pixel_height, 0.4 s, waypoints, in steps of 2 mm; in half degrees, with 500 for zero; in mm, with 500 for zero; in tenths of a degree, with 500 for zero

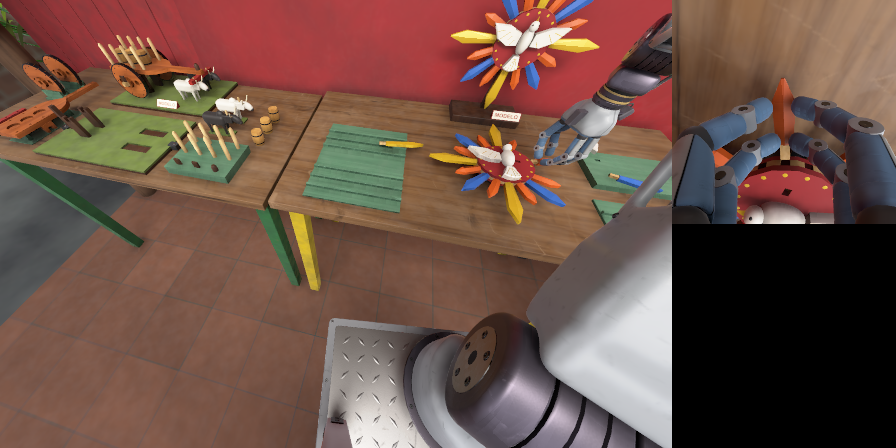R 579 400 495, -3 100 4, 16 4 -99, 15, tips 18 -17 145, 18 14 145, -18 12 145, -18 -11 146. Base. Camera 1299, 0 83 56, 100 0 0

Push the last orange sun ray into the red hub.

R548156449500500500485t500515493i500481490m500477487r500524487
